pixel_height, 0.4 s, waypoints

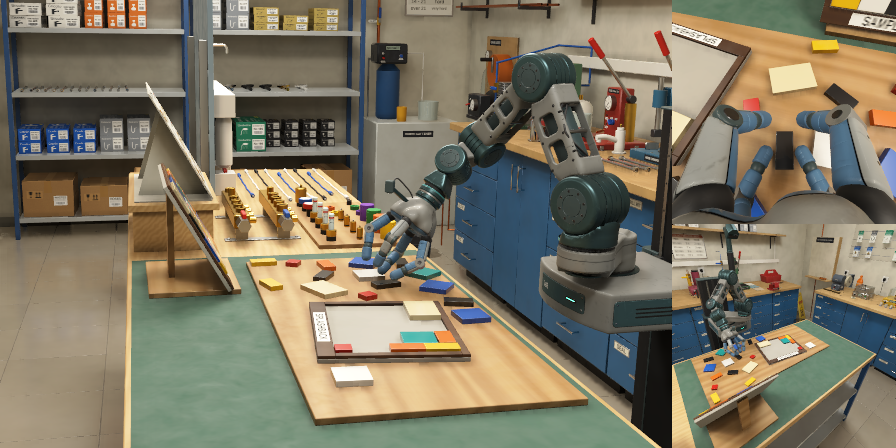R 104 499 1885, -58 77 -28, 18 45 88, 52, tips 0 -36 158, 35 0 157, 0 36 158, -36 0 157. Base. Camera 563, 0 22 98, 100 -1 0

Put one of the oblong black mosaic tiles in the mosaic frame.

R380272043499499500501t500500500i500500500m500500500r500500500 B500500500
